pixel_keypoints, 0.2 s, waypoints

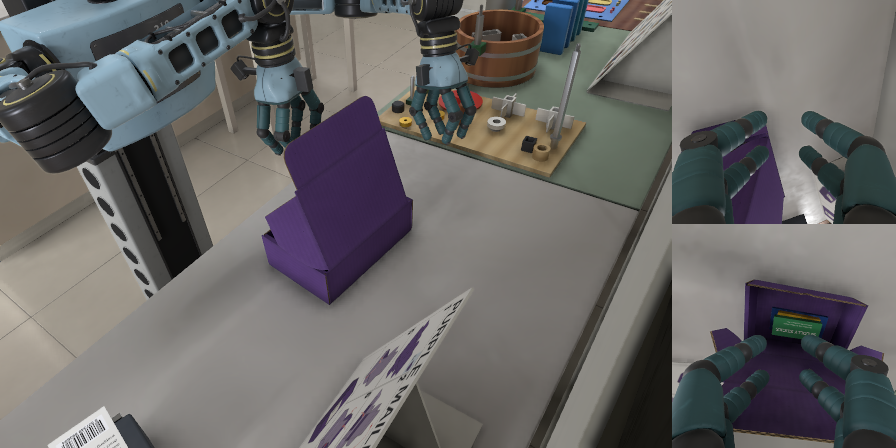R -65 -133 808, 16 78 61, 53 -59 61, 30, tips 19 -23 131, 19 23 131, -19 23 131, -19 -22 131. L 191 -163 892, 15 89 43, 58 28 -77, 29, tips 19 23 131, 19 -23 131, -19 -22 131, -19 23 131. Base. Camera 1486, -8 -73 -67

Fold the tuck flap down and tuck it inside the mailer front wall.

R418290486432414470448389483t500500500i500500500m500500500r500499500 L579230508600330529571331512t500500500i500500500m500500500r500500500 B500500500
